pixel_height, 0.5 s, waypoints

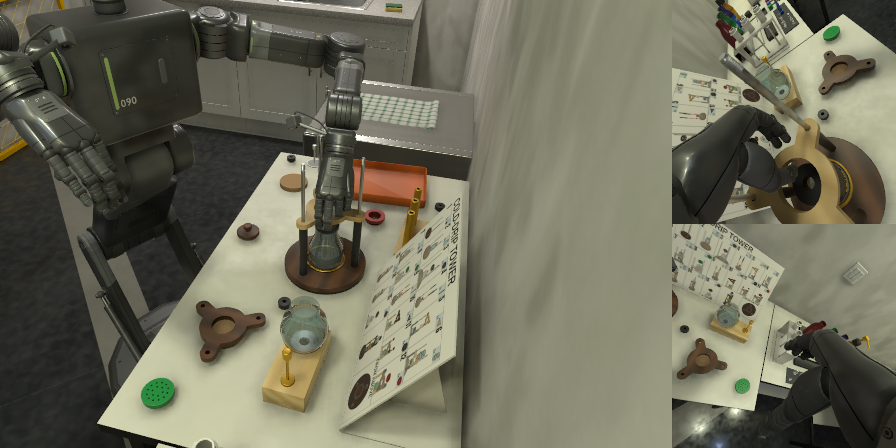R -340 395 587, 0 100 0, 88 0 -47, 96, tips 15 -12 123, 21 106 124, 4 106 125, -13 107 122, -28 104 102. L 2 624 841, -3 100 8, 11 -7 99, 31, tips 13 -27 125, 22 -73 126, 4 -73 125, -10 -40 66, -21 -39 60. Base. Camera 803, 3 61 79, 100 -4 0

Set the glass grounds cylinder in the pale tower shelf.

R087184409500500500500 L324151326498501498547t502528500i502480500m502480501r500500501l500500501 B500500500
